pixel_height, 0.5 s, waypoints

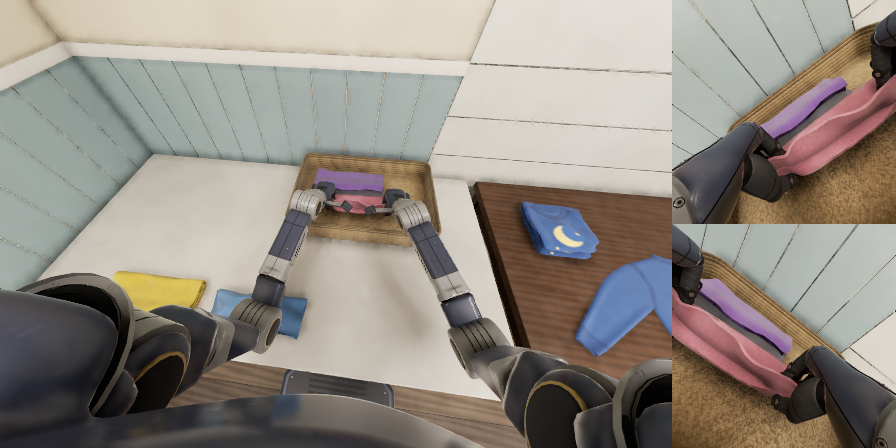R 176 622 498, -3 97 25, 6 -25 97, 9, tips 16 33 124, 22 56 127, 4 59 126, -13 57 123, -30 59 111. L -18 622 526, 12 97 22, -19 24 -95, 12, tips 16 -29 125, 21 -53 126, 4 -59 126, -13 -56 122, -30 -59 111. Base. Head 8 55. Camera 663, 0 82 57, 100 0 0

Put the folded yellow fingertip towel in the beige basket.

R385214043485499501547t498477499i499527499m500523499r501526498l503527498 L329207044487501503545t499518499i500470498m500476499r501473499l502474498 B500500500 E500500
